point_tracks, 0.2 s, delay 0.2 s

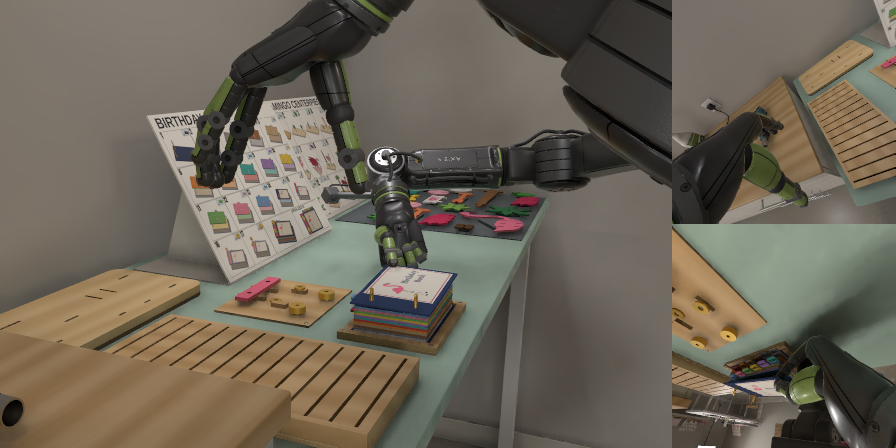R 88 65 1050, -2 29 -96, 19 94 28, 0, tips 16 39 124, 18 51 125, 7 45 62, -10 42 56, -22 42 51. L -39 -40 564, -2 97 23, 96 8 -27, 96, tips 15 12 123, 21 -106 124, 4 -106 125, -13 -107 122, -28 -104 102. Base. Camera 331, 2 -97 -23
0: (389.0, 240.9, 1.165)
1: (392.0, 259.7, 1.047)
2: (394.3, 271.9, 1.053)
3: (0.016, 0.039, 0.124)
4: (0.018, 0.051, 0.125)
5: (0.007, 0.045, 0.062)
6: (-0.010, 0.042, 0.056)
7: (-0.022, 0.042, 0.051)
10: (287.8, 19.8, 0.537)
11: (356.5, 178.3, 0.548)
12: (222.0, 169.3, 0.580)
13: (0.015, 0.012, 0.123)
14: (0.021, -0.106, 0.124)
15: (0.004, -0.106, 0.125)
16: (-0.013, -0.107, 0.122)
17: (-0.028, -0.104, 0.102)
base: (0.000, 0.000, 0.000)

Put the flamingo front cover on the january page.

0: (389.0, 242.1, 1.165)
1: (392.0, 261.0, 1.047)
2: (394.3, 273.2, 1.053)
3: (0.021, 0.063, 0.113)
4: (0.021, 0.031, 0.115)
6: (-0.011, 0.043, 0.056)
7: (-0.022, 0.042, 0.050)
10: (287.0, 20.3, 0.537)
11: (355.7, 178.7, 0.549)
12: (221.4, 169.7, 0.581)
